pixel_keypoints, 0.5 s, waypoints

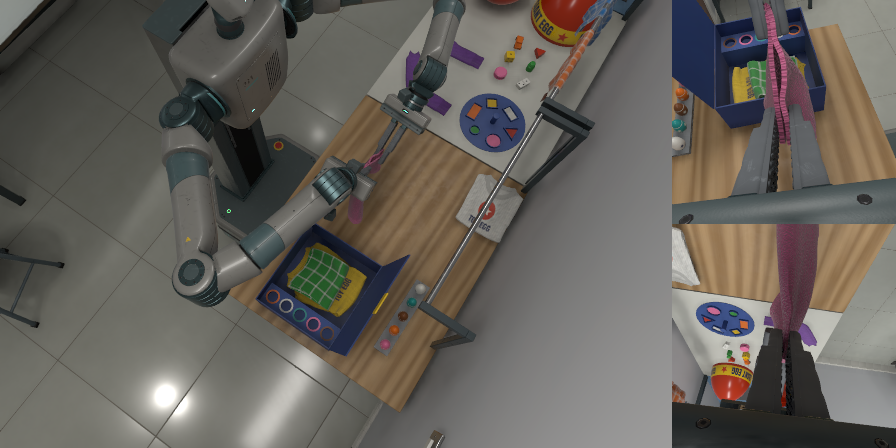R 76 -145 1267, 33 -26 91, -83 -53 16, 5. L 121 -186 1333, -47 77 44, -79 -58 17, 11. Base. Camera 1586, 1 -30 -95

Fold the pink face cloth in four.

R514429500529420500524415499 L561341503535392501547403501 B500500500
